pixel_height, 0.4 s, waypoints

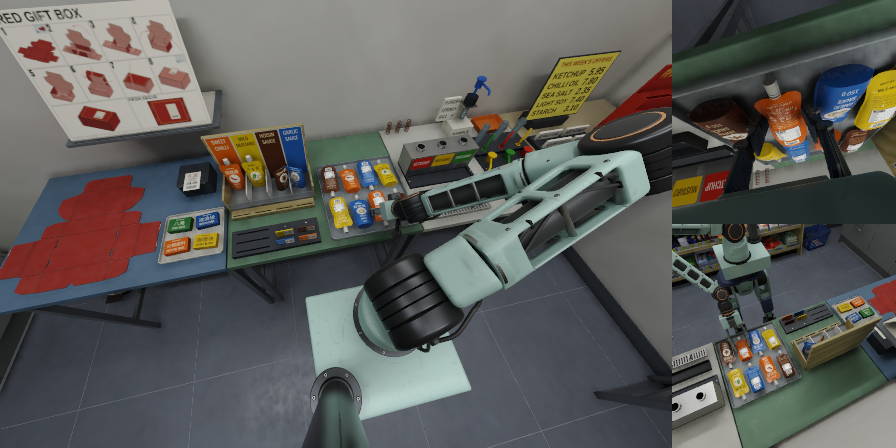R 179 728 484, -12 84 53, -97 1 -22, 59. Base. Camera 757, 0 87 50, 100 0 0

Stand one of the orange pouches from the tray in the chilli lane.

R381208032500500500481 B500500500
